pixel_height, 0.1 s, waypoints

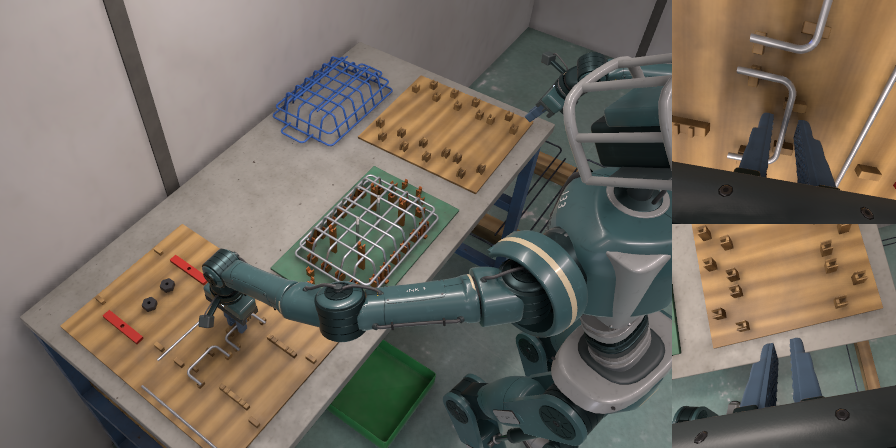R 463 1105 1276, -40 87 30, 61 0 79, 14. L -255 1260 775, 0 100 0, -79 0 62, 22. Base. Camera 1290, -2 77 64, 100 3 0

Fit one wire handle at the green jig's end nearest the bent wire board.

R532113185500501500500 L236323027 B500499500
